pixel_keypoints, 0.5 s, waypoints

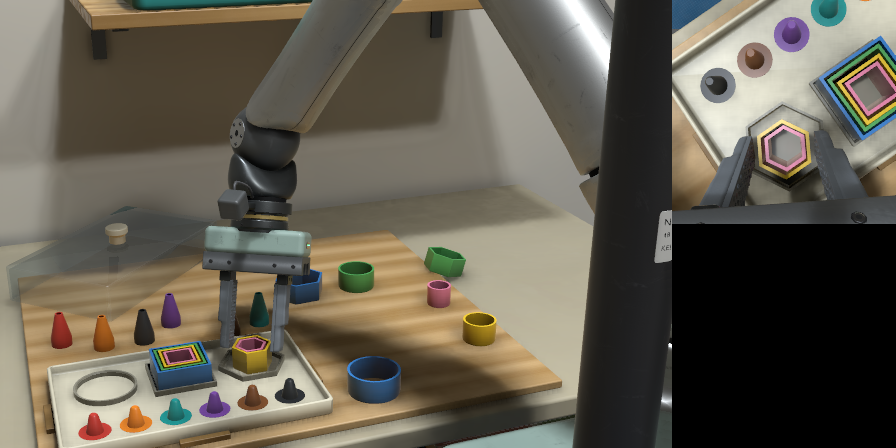R -92 126 1063, -6 100 -2, -98 -6 17, 45. Base. Camera 537, 0 -94 -35

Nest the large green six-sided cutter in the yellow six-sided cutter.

R462428512486590527422581524
